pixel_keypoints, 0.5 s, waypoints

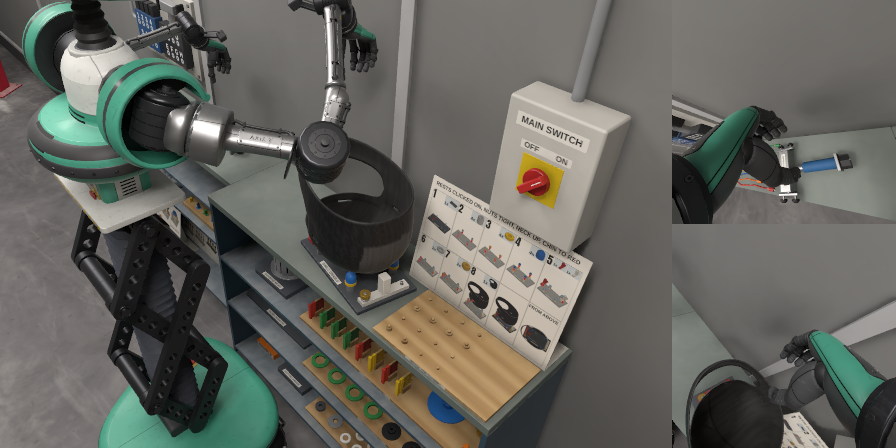R 30 -355 1369, 0 78 63, 48 -55 68, 50, tips 15 14 124, 21 79 125, 4 80 125, -12 80 122, -27 82 109. L -378 -488 1923, 1 79 62, -40 57 -72, 60, tips 15 -9 124, 21 -84 125, 4 -84 126, -13 -85 122, -28 -87 109. Base. Camera 1095, 0 -78 -62

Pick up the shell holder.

R512194500504280498520261502t500500500i500500500m500501500r500500500l500500500 L387311567383364569398353560t500500500i500500500m499500500r500500500l500501499 B500500500
